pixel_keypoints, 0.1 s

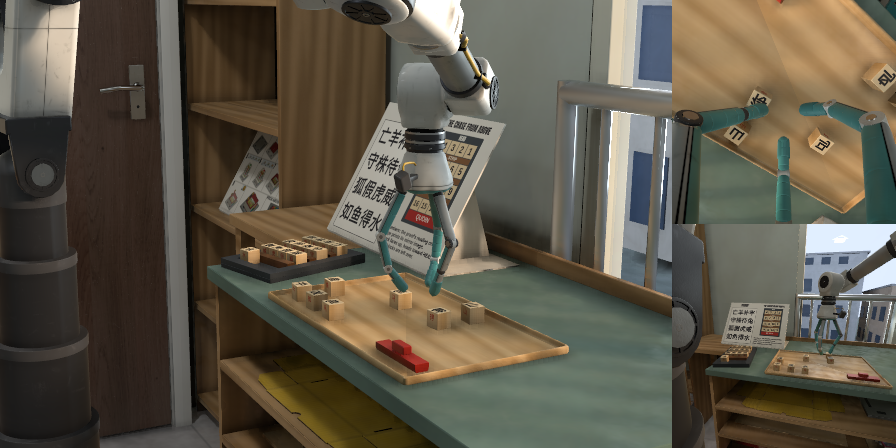R 130 90 1546, 0 98 21, -55 -18 82, 42, tips 0 -27 199, 24 13 199, -24 13 199. Base. Camera 1267, 0 -98 -22

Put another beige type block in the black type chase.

R603482483613608484589594483t500500500i500500500m500500500 B500500500
